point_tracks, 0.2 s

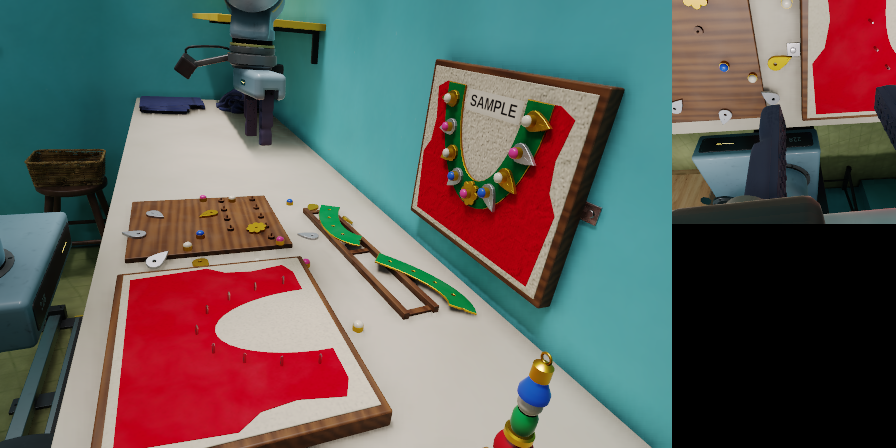R -128 -146 656, -8 91 40, 49 38 -79, 51. Base. Camera 385, 8 -91 -41
0: (251.5, 42.3, 0.608)
1: (243.7, 122.6, 0.684)
2: (259.2, 132.3, 0.628)
base: (0.000, 0.000, 0.000)

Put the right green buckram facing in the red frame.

0: (270.9, 62.0, 0.621)
1: (256.8, 140.2, 0.689)
2: (285.2, 148.9, 0.644)
